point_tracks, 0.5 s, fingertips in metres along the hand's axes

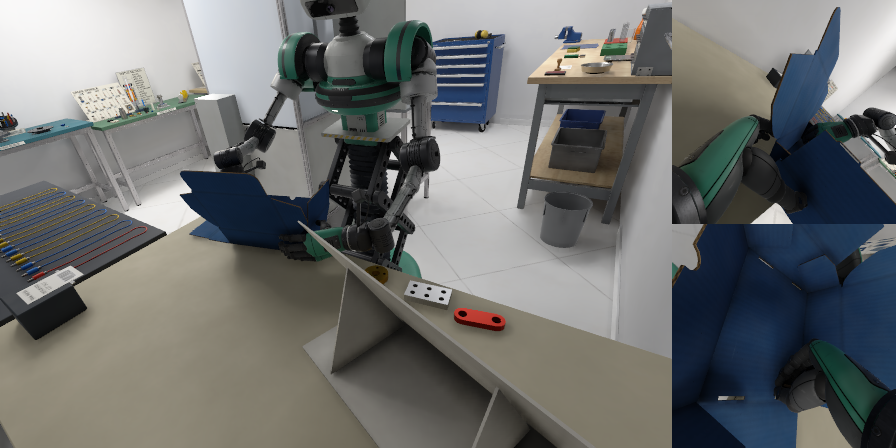R -265 24 1036, -23 82 53, 69 52 -51, 0, tips 13 34 124, 20 44 120, 5 48 123, -12 50 120, -27 48 109. L -90 19 898, -55 -17 82, 80 -38 46, 96, tips 16 9 122, 21 -98 126, 4 -106 125, -13 -107 122, -28 -103 103. Base. Camera 1333, -11 -85 -51
0: (250.4, 196.7, 0.972)
1: (244.6, 229.3, 1.041)
2: (248.3, 232.9, 1.030)
3 thumb: (0.013, 0.034, 0.124)
4 index: (0.020, 0.044, 0.120)
5 middle: (0.005, 0.048, 0.123)
6 ring: (-0.012, 0.050, 0.120)
7 little: (-0.027, 0.048, 0.109)
10: (324.5, 240.2, 0.800)
11: (318.6, 221.9, 0.925)
12: (280.6, 239.4, 0.871)
13 thumb: (0.016, 0.009, 0.122)
14 index: (0.021, -0.098, 0.126)
15 middle: (0.004, -0.106, 0.125)
16 ring: (-0.013, -0.107, 0.122)
17 little: (-0.028, -0.103, 0.103)
base: (0.000, 0.000, 0.000)

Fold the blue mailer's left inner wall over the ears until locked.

0: (250.6, 199.6, 0.977)
1: (245.1, 231.8, 1.046)
2: (248.8, 235.4, 1.036)
3 thumb: (0.017, 0.043, 0.121)
4 index: (0.019, 0.049, 0.123)
5 middle: (0.004, 0.050, 0.125)
10: (325.6, 243.7, 0.789)
11: (317.6, 225.1, 0.913)
12: (280.4, 243.5, 0.858)
13 thumb: (0.017, 0.008, 0.122)
14 index: (0.021, -0.097, 0.126)
15 middle: (0.004, -0.107, 0.125)
16 ring: (-0.013, -0.108, 0.121)
17 little: (-0.028, -0.105, 0.102)
